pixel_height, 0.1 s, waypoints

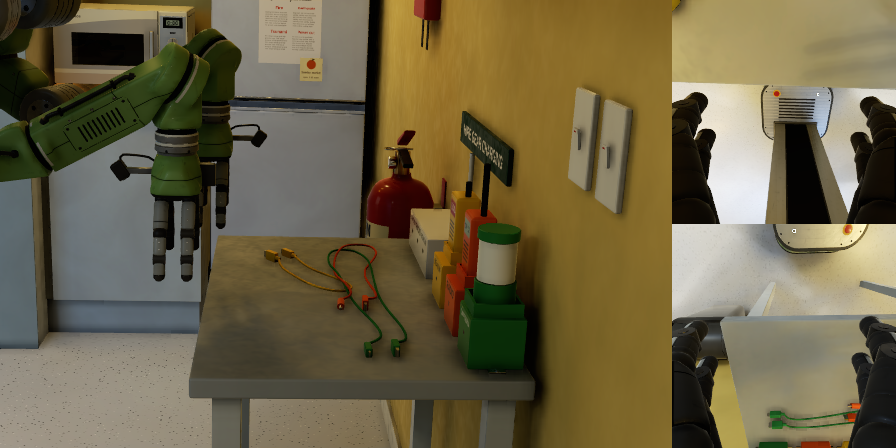R -210 415 1366, 0 100 0, -7 0 100, 126, tips 18 -74 147, 18 74 147, -18 74 147, -18 -74 147. L -195 415 1638, 0 100 0, 7 0 -100, 126, tips 18 74 147, 18 -74 147, -18 -74 147, -18 74 147. Base. Camera 552, 1 26 97, 100 -3 0

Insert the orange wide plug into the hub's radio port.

R176255136500500500500 L210208137500500500500 B568426500
